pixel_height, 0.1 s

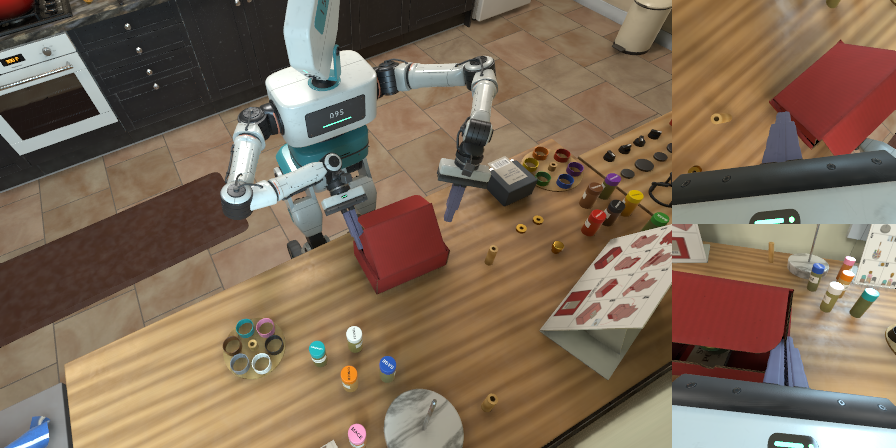R 0 1062 724, 33 57 -75, -92 0 -40, 2. L 251 981 754, -19 94 -28, -97 -15 17, 0. Base. Camera 1166, -6 80 60, 100 7 0

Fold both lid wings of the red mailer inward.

R361244104500500499498 L436225177512513504500 B500500500
